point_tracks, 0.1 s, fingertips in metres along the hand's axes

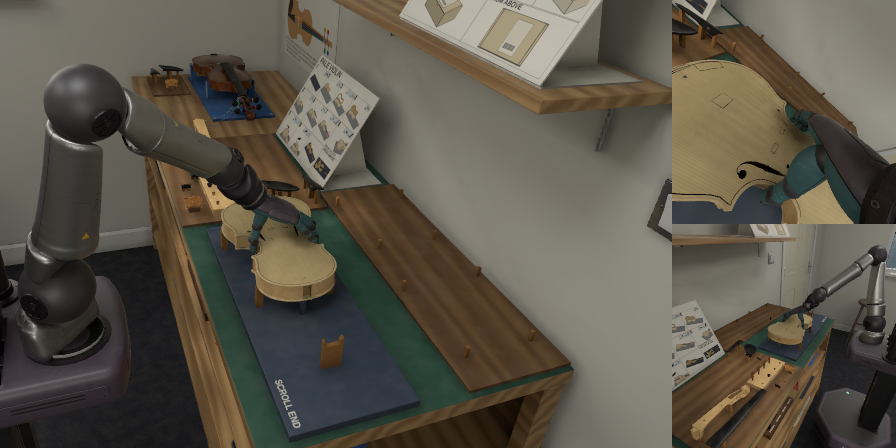R -123 42 1244, -5 85 52, 91 -17 37, 96, tips 16 -8 123, 20 122 114, 4 117 119, -11 121 113, -28 111 97. Base. Camera 775, 8 -85 -52
0: (277.5, 193.1, 1.181)
1: (251.2, 247.7, 1.222)
2: (302.9, 237.8, 1.265)
3 thumb: (0.016, -0.008, 0.123)
4 index: (0.020, 0.122, 0.114)
5 middle: (0.004, 0.117, 0.119)
6 ring: (-0.011, 0.121, 0.113)
7 little: (-0.028, 0.111, 0.097)
base: (0.000, 0.000, 0.000)

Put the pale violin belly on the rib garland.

0: (278.2, 192.8, 1.182)
1: (251.8, 247.5, 1.223)
2: (303.5, 237.5, 1.266)
3 thumb: (0.013, -0.031, 0.111)
4 index: (0.021, 0.129, 0.108)
5 middle: (0.004, 0.124, 0.114)
6 ring: (-0.012, 0.126, 0.109)
7 little: (-0.028, 0.118, 0.092)
